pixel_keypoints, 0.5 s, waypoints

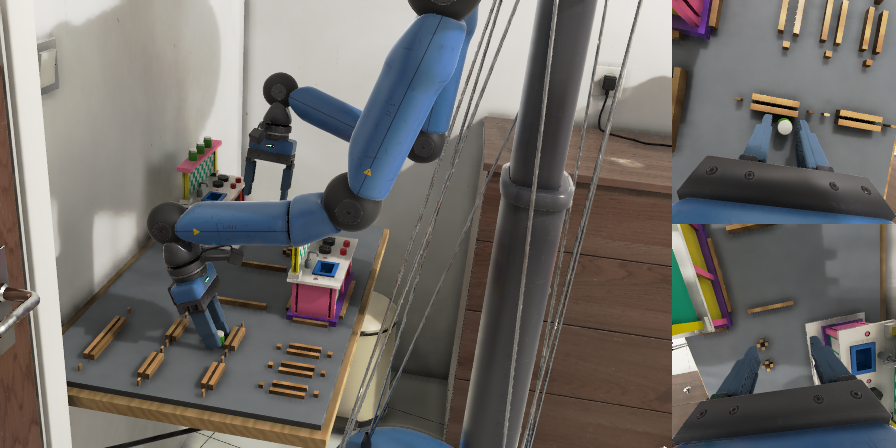R -153 -68 1662, -16 96 24, -97 -20 12, 70. L -216 199 1370, 31 90 32, -18 39 -91, 34. Base. Camera 1536, 7 -91 -40

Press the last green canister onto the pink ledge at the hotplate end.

R437371500449458500410446500 L356576500378668512382659489 B500500500
